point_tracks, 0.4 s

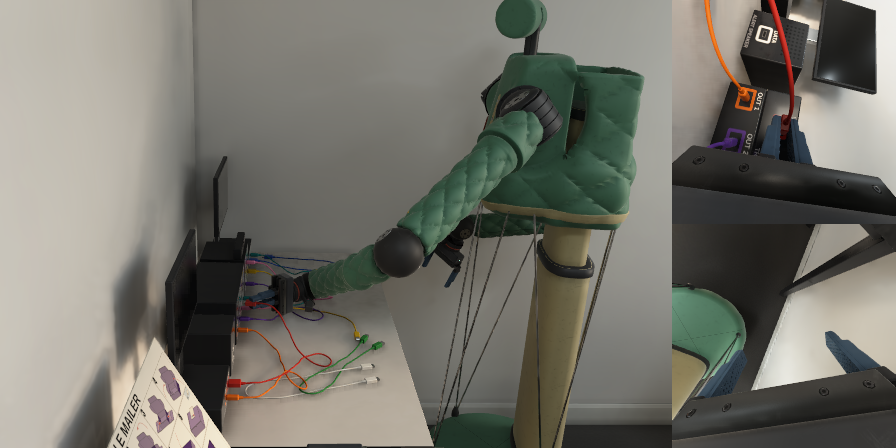R 365 182 2409, -35 82 46, -59 -57 57, 110. L -229 220 1861, -77 17 -62, 3 -95 -31, 11. Base. Camera 889, 4 -95 -31
0: (449.6, 246.5, 2.354)
1: (447.7, 284.1, 2.372)
2: (423.6, 262.1, 2.446)
10: (288.0, 291.2, 1.935)
11: (253.3, 296.3, 1.856)
12: (253.4, 306.3, 1.866)
base: (0.000, 0.000, 0.000)

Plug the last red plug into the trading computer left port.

0: (449.7, 246.6, 2.354)
1: (447.8, 284.1, 2.372)
2: (423.6, 262.1, 2.446)
10: (282.8, 292.2, 1.938)
11: (247.8, 298.7, 1.861)
12: (247.8, 305.2, 1.867)
